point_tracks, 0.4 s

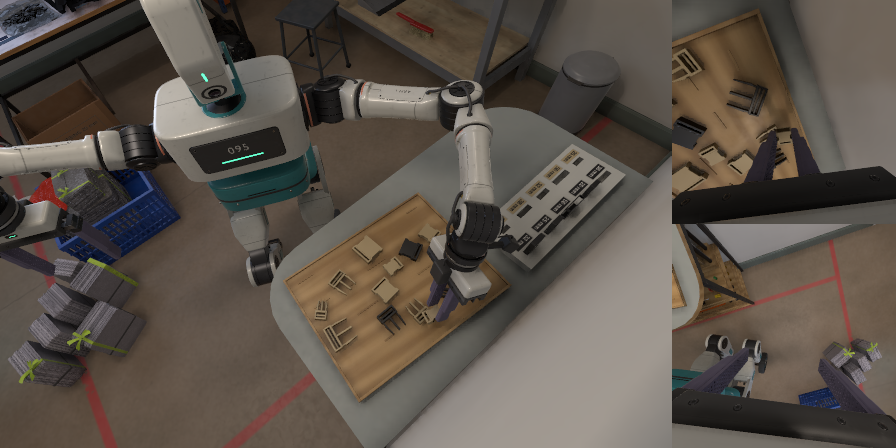R -520 74 719, 11 49 87, -97 25 -2, 128. L 217 180 752, -5 71 71, 32 68 -66, 27. Base. Camera 833, -11 -49 -87
0: (30.0, 231.9, 0.615)
1: (116.0, 250.1, 0.720)
2: (44.9, 268.5, 0.717)
10: (452.7, 273.2, 0.667)
11: (442.5, 316.7, 0.736)
12: (431.3, 298.2, 0.767)
base: (0.000, 0.000, 0.000)

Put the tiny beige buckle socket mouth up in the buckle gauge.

10: (455.8, 249.9, 0.681)
11: (452.5, 290.3, 0.756)
12: (449.6, 282.8, 0.770)
